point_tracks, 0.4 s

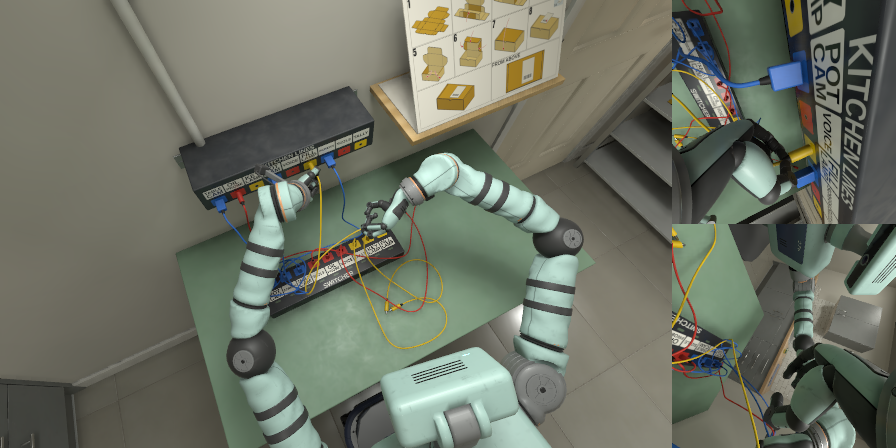R 60 -10 778, -82 5 56, -25 86 -44, 13, tips 14 21 90, 15 57 92, 5 37 62. L -40 -124 810, 50 -74 46, 5 -51 -86, 0, tips 14 -33 89, 16 -45 90, 5 -38 52. Base. Camera 1806, -3 -47 -88
0: (410.5, 215.0, 0.711)
1: (362.5, 212.4, 0.786)
2: (359.5, 224.7, 0.771)
3: (0.014, 0.021, 0.090)
4: (0.015, 0.057, 0.092)
5: (0.005, 0.037, 0.062)
10: (290.7, 207.0, 0.755)
11: (318.6, 168.6, 0.802)
12: (318.5, 173.9, 0.819)
13: (0.014, -0.033, 0.089)
14: (0.016, -0.045, 0.090)
15: (0.005, -0.038, 0.052)
base: (0.000, 0.000, 0.000)

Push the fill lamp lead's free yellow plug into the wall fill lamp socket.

0: (408.5, 213.6, 0.716)
1: (361.1, 211.2, 0.791)
2: (358.1, 223.4, 0.776)
3: (0.015, 0.022, 0.090)
4: (0.015, 0.058, 0.092)
10: (289.5, 206.7, 0.759)
11: (317.3, 168.5, 0.805)
12: (317.3, 173.8, 0.823)
13: (0.018, -0.051, 0.077)
14: (0.020, -0.025, 0.076)
base: (0.001, 0.000, 0.000)
